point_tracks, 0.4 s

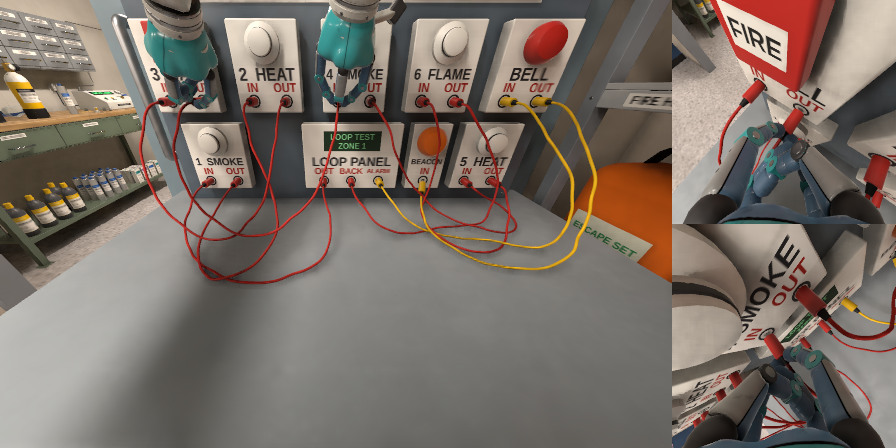R 5 -220 392, -12 35 93, -12 92 -36, 0, tips 0 24 80, 8 0 124, 0 -5 96, -9 0 123. L -251 -219 393, -40 28 87, 30 -86 41, 0, tips 0 -24 80, 8 0 124, 0 5 96, -8 0 124. Base. Head 0 32. Camera 247, 0 -85 -53
0: (350.8, 13.9, 0.281)
1: (338.6, 93.2, 0.396)
2: (337.3, 101.4, 0.389)
3: (0.000, 0.024, 0.080)
4: (0.008, 0.000, 0.124)
5: (0.000, -0.005, 0.096)
6: (-0.009, 0.000, 0.123)
10: (177.0, 26.6, 0.288)
11: (194.9, 94.5, 0.397)
12: (188.6, 101.7, 0.389)
13: (0.000, -0.024, 0.080)
14: (0.008, 0.000, 0.124)
15: (0.000, 0.005, 0.096)
16: (-0.008, 0.000, 0.124)
base: (0.000, 0.000, 0.000)
head: (0.000, 0.556)

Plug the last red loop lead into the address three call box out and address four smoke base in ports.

0: (350.6, 17.9, 0.292)
1: (338.8, 93.8, 0.407)
2: (337.5, 101.8, 0.400)
3: (0.000, 0.023, 0.085)
4: (0.002, 0.000, 0.121)
5: (0.000, -0.012, 0.086)
6: (-0.003, 0.000, 0.122)
10: (182.4, 29.2, 0.298)
11: (198.6, 94.5, 0.407)
12: (192.5, 101.6, 0.399)
13: (0.000, -0.023, 0.085)
14: (0.005, 0.000, 0.121)
15: (0.000, 0.012, 0.086)
16: (-0.004, 0.000, 0.121)
